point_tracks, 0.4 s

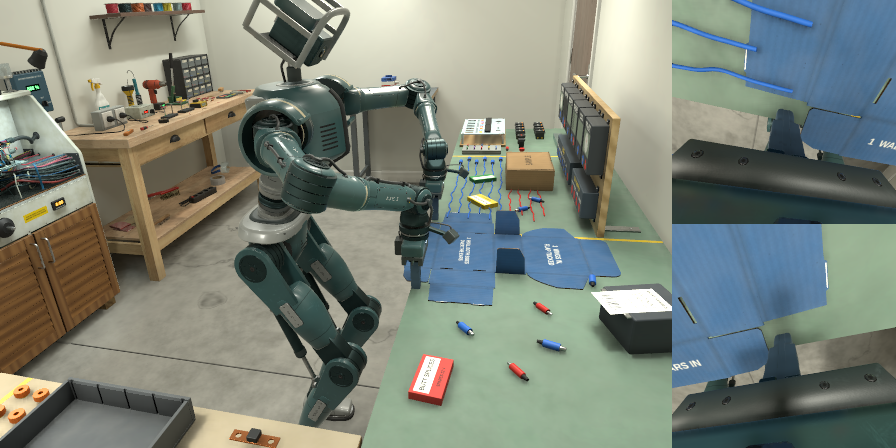R 187 138 1174, 8 92 38, -27 39 -88, 0. L 304 -26 1540, 8 92 39, -27 39 -88, 0. Base. Camera 607, -8 -92 -39
0: (413.9, 235.2, 1.128)
1: (415.5, 279.7, 1.183)
2: (414.4, 284.0, 1.165)
10: (434.0, 177.3, 1.493)
11: (433.7, 215.8, 1.531)
12: (434.3, 213.4, 1.548)
base: (0.000, 0.000, 0.000)

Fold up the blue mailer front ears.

0: (415.0, 233.7, 1.142)
1: (416.5, 277.8, 1.197)
2: (415.5, 282.0, 1.179)
10: (434.3, 180.5, 1.475)
11: (433.8, 219.4, 1.513)
12: (434.5, 216.8, 1.531)
